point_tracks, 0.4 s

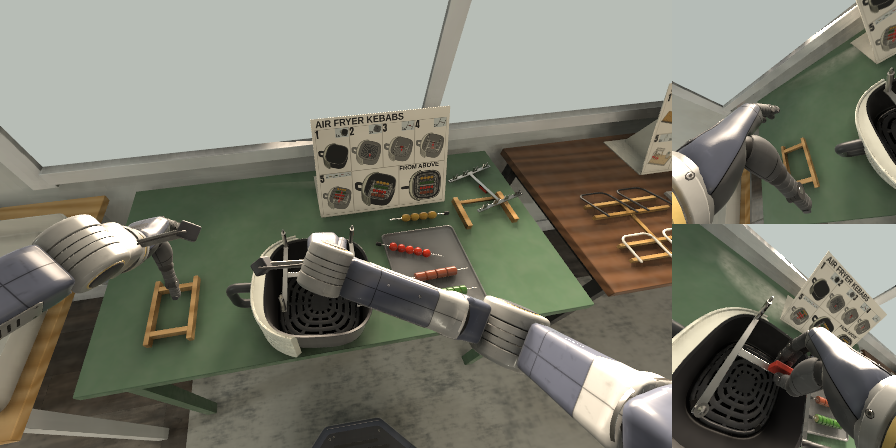R -36 98 664, -1 61 79, -4 -79 61, 7, tips 15 35 124, 24 57 126, 6 58 125, -10 42 56, -22 42 51. L -306 68 575, 0 60 80, 31 76 -57, 96, tips 17 30 115, 23 -122 116, 4 -123 122, -14 -122 116, -34 -117 93. Base. Camera 1573, 0 -60 -80
0: (316.4, 236.6, 0.569)
1: (318.7, 273.4, 0.656)
2: (318.7, 262.3, 0.673)
3: (0.015, 0.035, 0.124)
4: (0.024, 0.057, 0.126)
5: (0.006, 0.058, 0.125)
6: (-0.010, 0.042, 0.056)
7: (-0.022, 0.042, 0.051)
10: (142.0, 220.2, 0.479)
11: (174.5, 285.3, 0.542)
12: (174.1, 234.7, 0.608)
13: (0.017, 0.030, 0.115)
14: (0.023, -0.122, 0.116)
15: (0.004, -0.123, 0.122)
16: (-0.014, -0.122, 0.116)
17: (-0.034, -0.117, 0.093)
base: (0.000, 0.000, 0.000)

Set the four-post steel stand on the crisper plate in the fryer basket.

0: (313.3, 239.7, 0.574)
1: (315.8, 274.3, 0.663)
2: (315.8, 266.3, 0.675)
3: (0.017, 0.047, 0.120)
4: (0.022, 0.049, 0.123)
5: (0.006, 0.053, 0.123)
6: (-0.011, 0.043, 0.056)
7: (-0.022, 0.041, 0.052)
10: (142.7, 220.1, 0.479)
11: (175.1, 285.3, 0.542)
12: (174.6, 234.7, 0.608)
13: (0.017, 0.031, 0.114)
14: (0.023, -0.124, 0.114)
15: (0.004, -0.122, 0.122)
